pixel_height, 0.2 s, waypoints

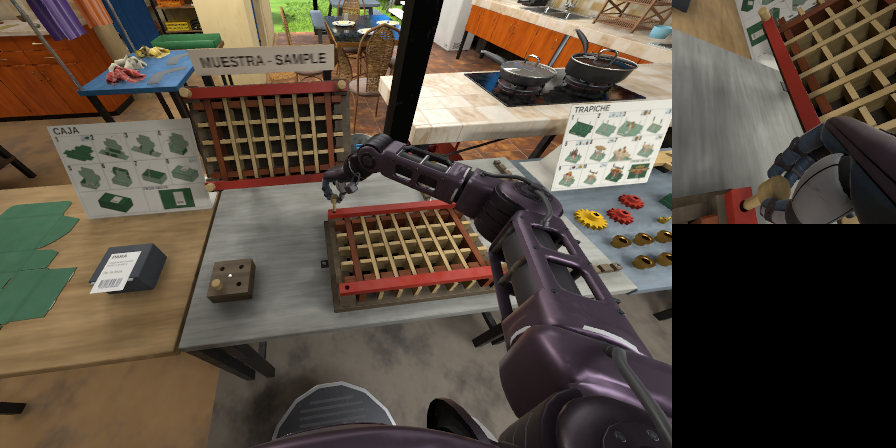R -5 449 476, -2 100 2, -80 -3 60, 15, tips 12 25 104, 20 52 106, 5 52 106, -8 35 47, -18 35 42. Base. Camera 601, 0 76 64, 100 0 0

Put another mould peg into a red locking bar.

R333198145500500500485t501510497i499495498m500495497r500500500l500500500
